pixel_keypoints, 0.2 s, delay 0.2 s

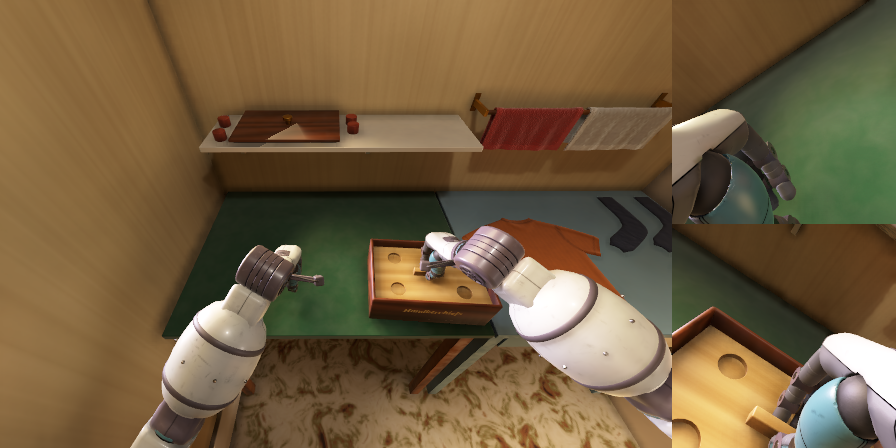R 250 124 690, 1 69 73, 6 -73 69, 8, tips 22 46 152, 30 74 154, 6 75 154. L -118 160 726, -1 69 72, 5 72 -69, 17, tips 21 -39 153, 30 -76 154, 6 -77 154. Base. Head 0 46. Camera 682, 0 -70 -72

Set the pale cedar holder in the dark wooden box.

R605526503592573507591564499t503522491i500485494m500492497 L452545500457594496458573504t500500500i500500500m500500500 B500500500
